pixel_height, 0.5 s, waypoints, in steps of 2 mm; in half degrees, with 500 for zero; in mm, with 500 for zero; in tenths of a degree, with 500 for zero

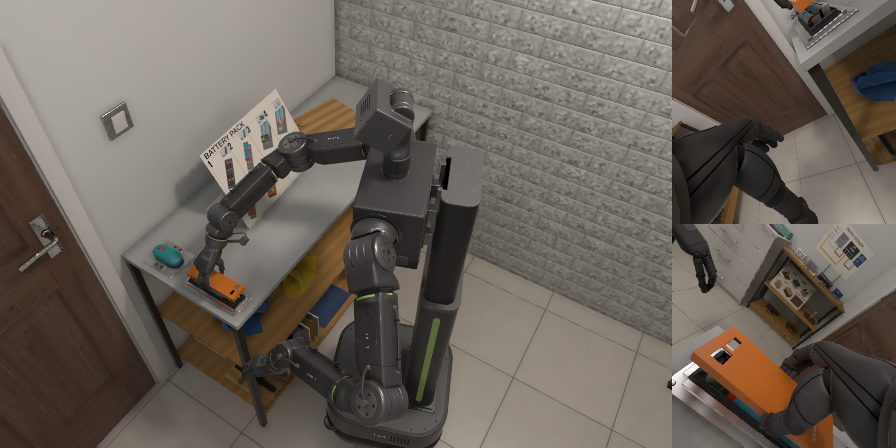R -377 1292 961, 0 100 0, -55 0 -83, 48, tips 13 8 104, 20 69 105, 5 69 105, -9 36 47, -18 35 43. L -214 1384 704, 0 100 0, 97 0 -23, 81, tips 13 10 103, 18 -89 104, 3 -89 105, -11 -90 102, -24 -88 86. Base. Camera 2116, -1 74 67, 100 1 0

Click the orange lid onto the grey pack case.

R213281404500500501485t501516498i499492499m501493499r500500500l501499501 L264373366 B500500500
